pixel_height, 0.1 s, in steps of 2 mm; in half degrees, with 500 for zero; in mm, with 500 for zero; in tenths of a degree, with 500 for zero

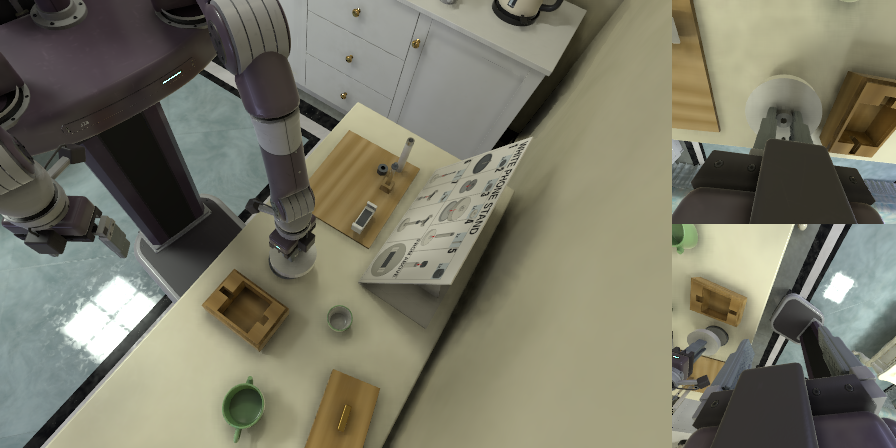R -340 600 245, 1 100 0, -100 1 -1, 94. L -20 808 340, 0 100 0, -58 0 -81, 23. Base. Camera 1694, 8 89 45, 100 -9 0

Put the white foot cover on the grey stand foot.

R087246547500500500500 L291249442500500500477
